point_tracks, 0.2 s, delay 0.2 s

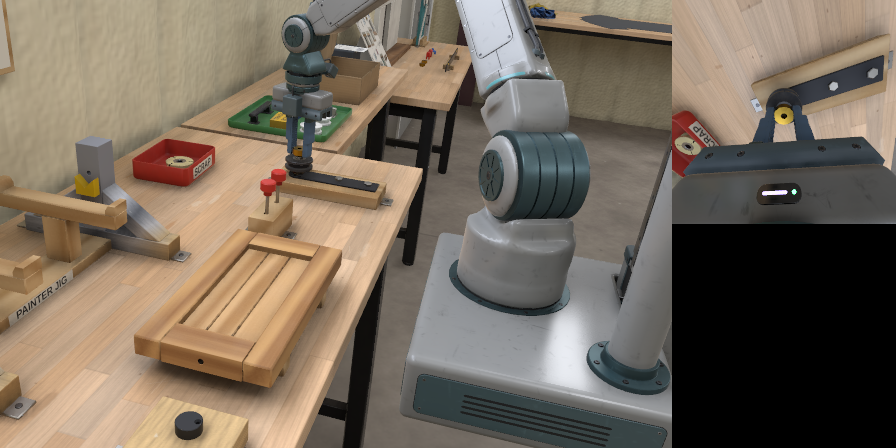R -72 -149 1283, -8 90 44, 86 28 -42, 25. Base. Camera 514, 8 -90 -44
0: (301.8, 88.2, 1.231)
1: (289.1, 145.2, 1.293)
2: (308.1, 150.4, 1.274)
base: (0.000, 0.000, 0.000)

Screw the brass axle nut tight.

0: (302.6, 88.4, 1.230)
1: (298.6, 146.2, 1.292)
2: (299.2, 149.7, 1.274)
